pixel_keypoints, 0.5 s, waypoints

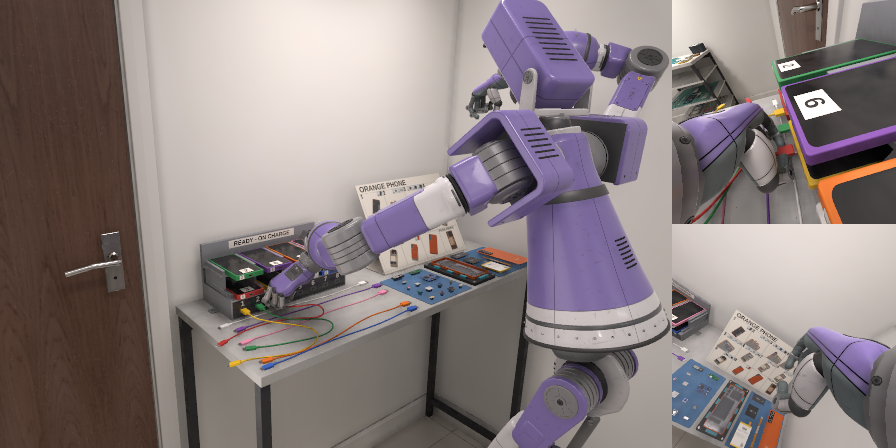R 431 -303 1458, -1 96 27, -63 -22 74, 11, tips 17 28 106, 17 66 108, 6 43 74, -10 40 66. L -155 216 1309, -26 82 52, 71 -20 67, 4, tips 17 -33 106, 18 -60 108, 7 -45 63, -10 -43 56. Base. Camera 1428, 1 -96 -27

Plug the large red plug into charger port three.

R648282501647346503641345498t499500499i500500500m500500500r500500501 L450568501443619499438621504t502492497i502509495m500501501r500501501 B500500500
